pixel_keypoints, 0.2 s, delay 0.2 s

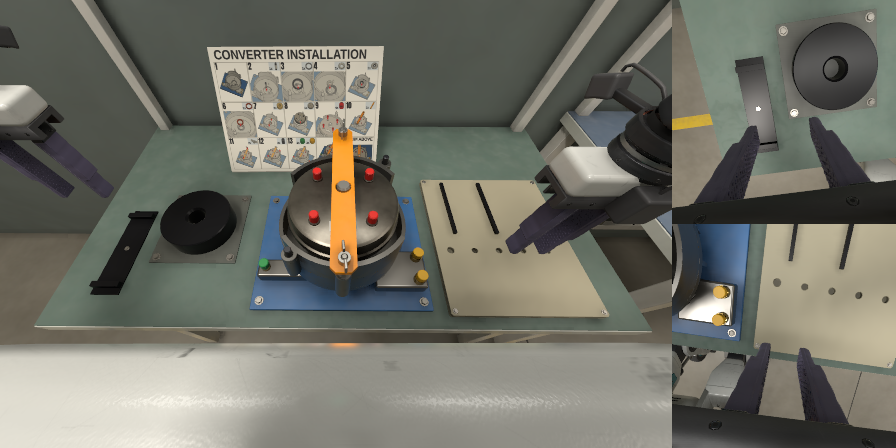R 295 30 378, -1 54 84, 100 1 0, 32. L -438 -62 430, 0 54 84, 100 0 -1, 60. Base. Head 0 57. Camera 520, 0 -54 -84

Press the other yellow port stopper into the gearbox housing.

R772445481681524486715525486 L171356501271445501225445501 B500500500 E501500
